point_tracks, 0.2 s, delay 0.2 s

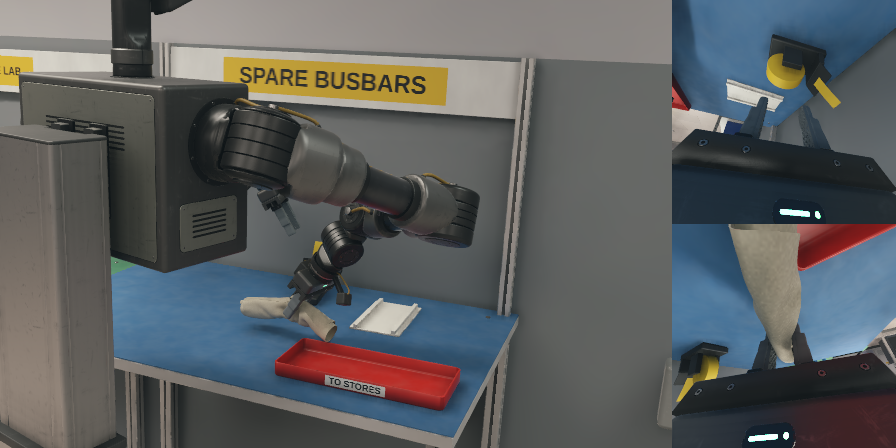R -93 187 1609, -51 71 50, -56 16 -81, 20. L -108 9 1849, 46 87 16, 16 -26 95, 44. Base. Camera 1514, 4 -97 -23
0: (319.7, 271.9, 1.549)
1: (297.9, 306.8, 1.625)
2: (286.6, 311.6, 1.593)
10: (268.8, 184.2, 1.830)
11: (294.5, 223.2, 1.880)
12: (288.8, 230.1, 1.818)
base: (0.000, 0.000, 0.000)

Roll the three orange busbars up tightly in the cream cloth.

0: (319.4, 271.6, 1.548)
1: (294.9, 307.5, 1.616)
2: (289.1, 310.0, 1.600)
10: (268.4, 184.0, 1.829)
11: (294.2, 223.0, 1.879)
12: (288.6, 229.9, 1.818)
base: (0.008, 0.000, -0.019)
